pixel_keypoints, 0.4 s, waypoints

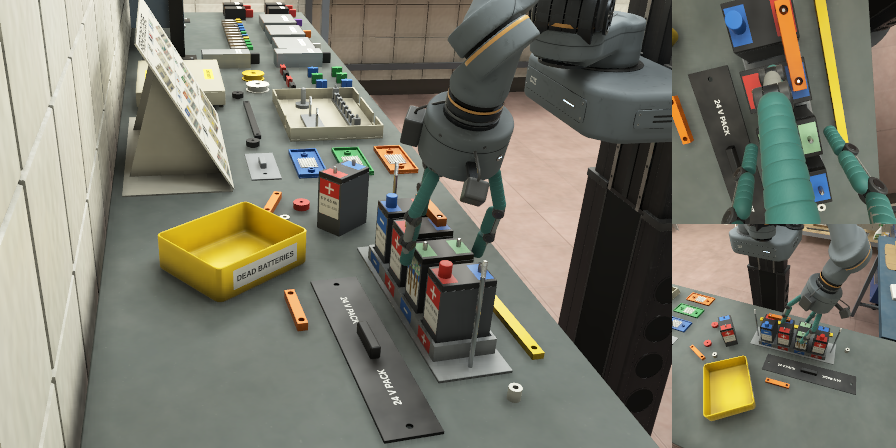R 130 18 996, -11 72 69, 72 -42 56, 98. Camera 561, 4 -89 -45

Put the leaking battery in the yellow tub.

R618414500575542508619498492
